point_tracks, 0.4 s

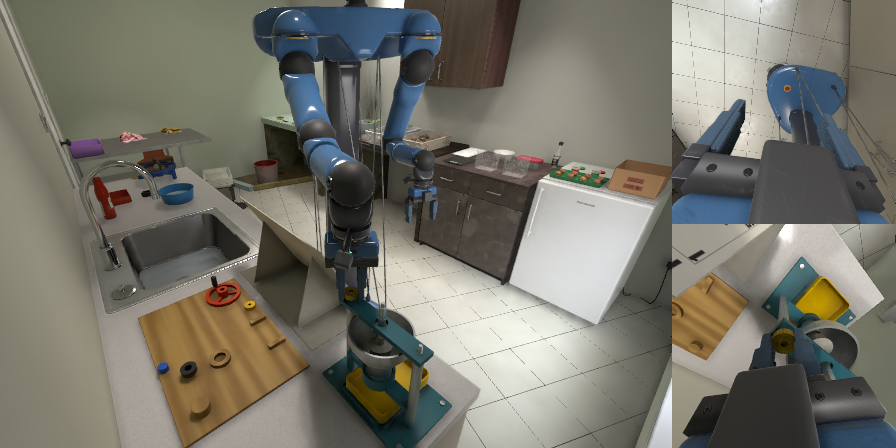R 30 132 627, 2 88 47, 100 -2 0, 27. L 329 -25 1241, 4 93 37, -96 14 -25, 94. Base. Camera 634, -2 -89 -46
0: (350.2, 237.3, 0.571)
1: (338.1, 290.3, 0.627)
2: (362.1, 289.8, 0.627)
10: (421.4, 186.7, 1.196)
11: (406.3, 218.6, 1.227)
12: (432.4, 214.5, 1.256)
base: (0.000, 0.000, 0.000)

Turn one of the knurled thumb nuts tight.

0: (350.4, 237.3, 0.571)
1: (340.2, 288.1, 0.633)
2: (360.7, 291.8, 0.622)
10: (421.4, 186.7, 1.197)
11: (406.4, 218.6, 1.227)
12: (432.5, 214.5, 1.256)
